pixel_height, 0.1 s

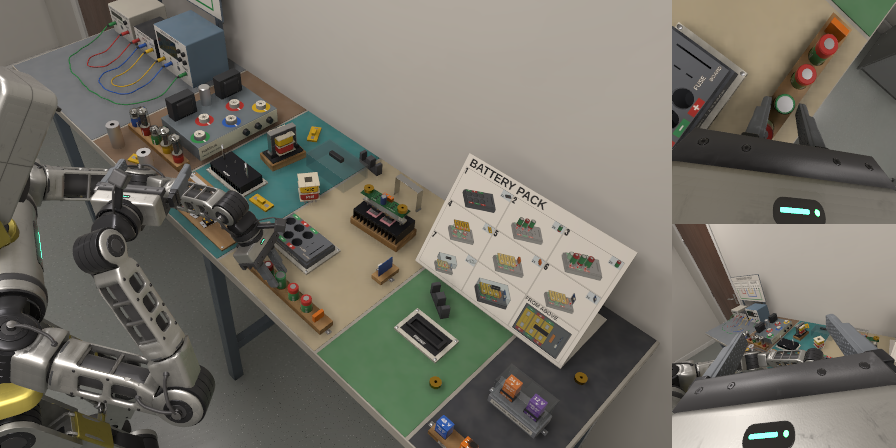R -317 721 839, 17 7 98, 98 -5 -17, 110. L -133 1137 944, 44 88 -18, -38 0 -92, 35. Base. Camera 1186, 0 71 70, 100 -1 0

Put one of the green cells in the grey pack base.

L276274049499500500465
